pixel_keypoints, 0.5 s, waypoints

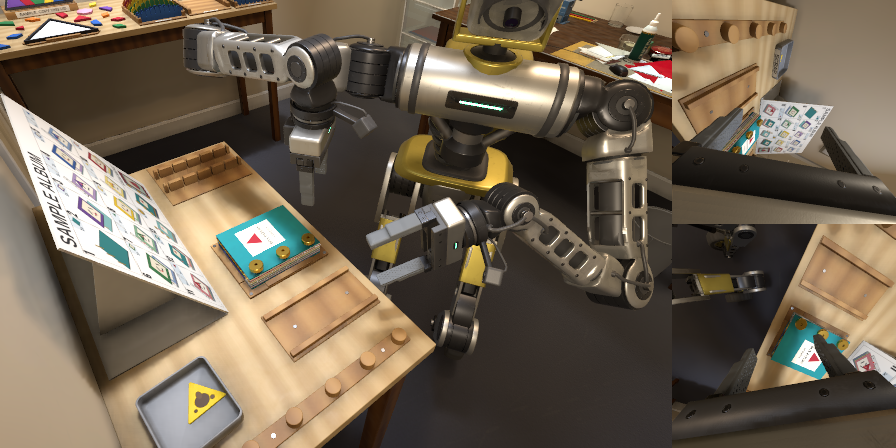R -37 -73 681, -3 71 70, -21 68 -70, 79. L 67 54 577, -92 38 -2, -21 -55 -81, 110. Base. Camera 582, 4 -71 -70

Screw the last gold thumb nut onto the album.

done
